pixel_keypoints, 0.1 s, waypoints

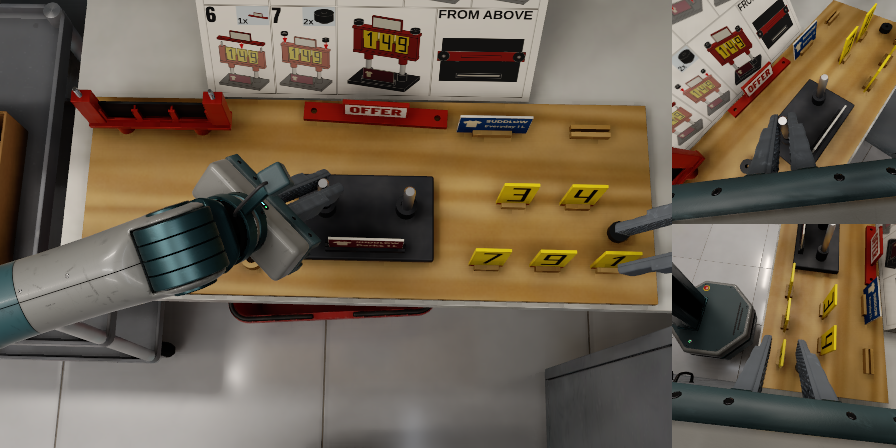R 333 27 945, -54 22 81, 3 -96 29, 36. L -13 -42 970, 49 -25 84, 69 70 -19, 12. Base. Camera 1040, -3 -24 -97

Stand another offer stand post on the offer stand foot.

R875499500794570500791499500 L432484510494456510483439508 B500500500
